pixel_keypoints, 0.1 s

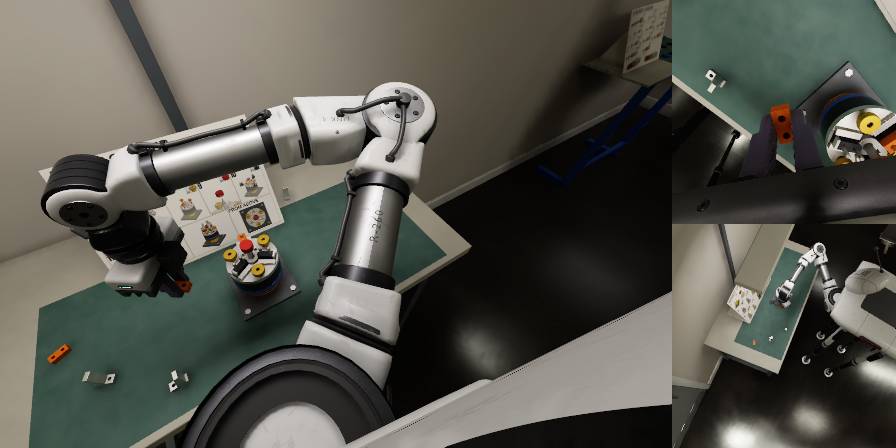R -274 106 478, -1 63 78, 3 -78 63, 15. Base. Head -21 51. Camera 1471, 0 -63 -78

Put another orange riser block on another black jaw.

R347486533374558537377543516 B500500500
